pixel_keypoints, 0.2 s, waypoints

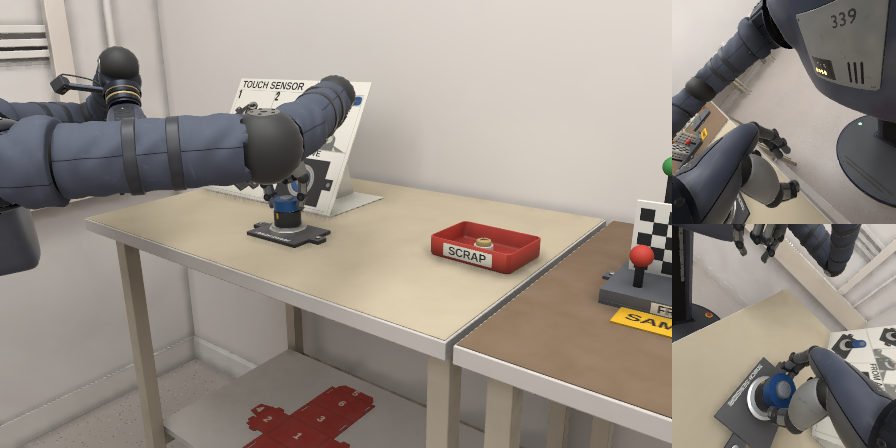R -93 -43 1114, 3 95 30, -85 -13 52, 42, tips 15 17 124, 25 74 125, 7 74 125, -10 41 58, -21 39 53. L -371 -73 1041, 3 95 30, -34 -27 90, 39, tips 15 -20 125, 24 -74 126, 6 -74 125, -10 -40 66, -21 -39 60. Base. Camera 1209, -3 -95 -30

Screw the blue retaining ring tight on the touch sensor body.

R448371499452470494448460505t503528493i498485497m499486495r499501499l500501499 L282335501290433498292442503t500500500i500500500m500499501r500500500l499500500 B500500500
